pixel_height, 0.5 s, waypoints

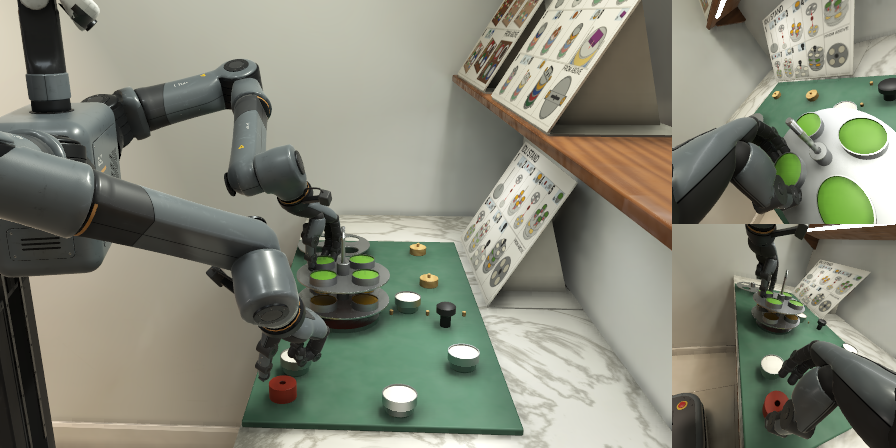R -81 489 849, -26 94 23, 65 0 76, 51, tips 17 13 124, 27 80 125, 6 80 125, -13 40 67. L -29 442 1161, -1 100 -2, -51 -2 -86, 43, tips 17 -16 124, 26 -77 124, 6 -75 125, -13 -42 57. Base. Camera 561, 0 31 95, 100 0 0

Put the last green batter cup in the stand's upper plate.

R282375048500500500489t500506500i500494500m500494500r500501500 L321257118500501500501t500501500i500499500m500499500r500501500 B500500500
